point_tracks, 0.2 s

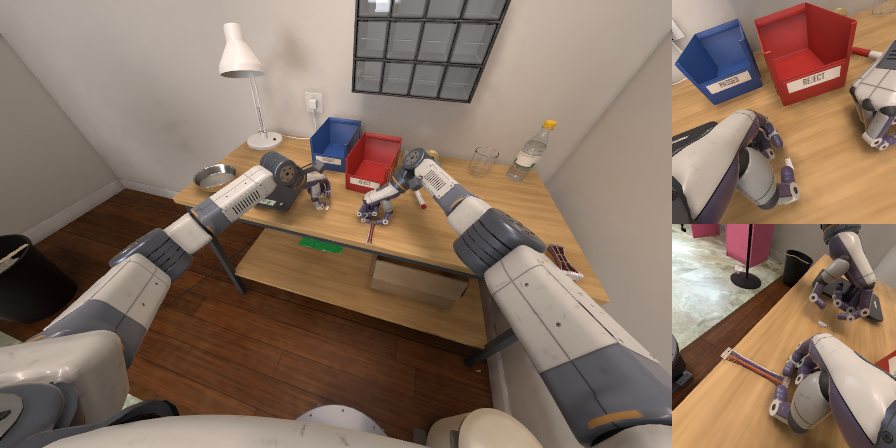R 116 1 713, -6 88 47, -98 -13 13, 6, tips 19 31 107, 18 61 108, 6 44 66, -10 40 58, -21 40 53. L -30 -71 740, 36 73 59, -30 69 -66, 16, tips 17 -25 106, 17 -69 108, 6 -43 74, -10 -40 66, -21 -40 59. Head 8 46. Camera 1247, 0 -70 -71
0: (377.0, 187.2, 0.657)
1: (375.7, 223.8, 0.711)
2: (367.5, 222.8, 0.715)
3: (0.019, 0.031, 0.107)
4: (0.018, 0.061, 0.108)
5: (0.006, 0.044, 0.066)
6: (-0.010, 0.040, 0.058)
7: (-0.021, 0.040, 0.053)
10: (310.5, 170.2, 0.669)
11: (324.0, 205.0, 0.728)
12: (327.5, 198.3, 0.752)
13: (0.017, -0.025, 0.106)
14: (0.017, -0.069, 0.108)
15: (0.006, -0.043, 0.074)
16: (-0.010, -0.040, 0.066)
17: (-0.021, -0.040, 0.059)
head: (0.147, 0.796)

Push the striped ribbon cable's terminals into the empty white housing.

0: (379.5, 182.5, 0.646)
1: (375.0, 220.0, 0.701)
2: (368.7, 218.5, 0.705)
3: (0.019, 0.037, 0.103)
4: (0.019, 0.053, 0.104)
5: (0.006, 0.044, 0.064)
6: (-0.010, 0.041, 0.057)
7: (-0.021, 0.040, 0.052)
10: (310.3, 170.5, 0.671)
11: (324.1, 205.3, 0.728)
12: (327.6, 198.5, 0.752)
16: (-0.010, -0.040, 0.065)
